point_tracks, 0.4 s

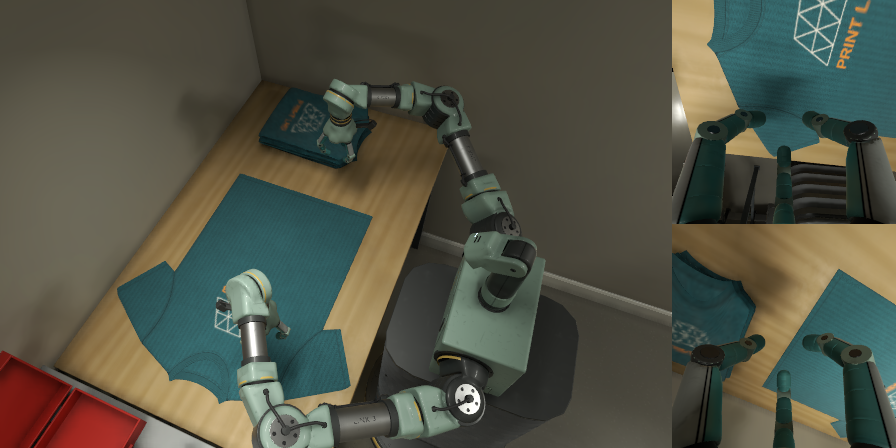R 10 -220 1424, -2 45 89, -43 80 -41, 49, tips 0 -33 147, 28 16 146, -28 16 146. L -173 267 1170, 3 54 84, -27 -80 53, 48, tips 0 32 146, 28 -16 147, -28 -16 147. Base. Camera 1297, -3 -54 -84
0: (339.3, 124.5, 1.316)
1: (343.1, 141.2, 1.438)
2: (333.3, 158.4, 1.409)
3: (0.000, -0.033, 0.147)
4: (0.028, 0.016, 0.146)
5: (-0.028, 0.016, 0.146)
10: (257.1, 312.4, 1.069)
11: (262.4, 318.5, 1.188)
12: (267.8, 344.0, 1.152)
13: (0.000, 0.032, 0.146)
14: (0.028, -0.016, 0.147)
15: (-0.028, -0.016, 0.147)
base: (0.000, 0.000, 0.000)

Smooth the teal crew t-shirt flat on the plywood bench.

0: (338.3, 135.0, 1.331)
1: (338.9, 150.8, 1.453)
2: (336.6, 169.6, 1.420)
3: (0.000, -0.033, 0.146)
4: (0.029, 0.016, 0.146)
5: (-0.029, 0.016, 0.146)
10: (252.3, 323.4, 1.073)
11: (255.5, 329.1, 1.191)
12: (266.0, 353.5, 1.156)
13: (0.000, 0.033, 0.146)
14: (0.029, -0.017, 0.147)
15: (-0.029, -0.016, 0.147)
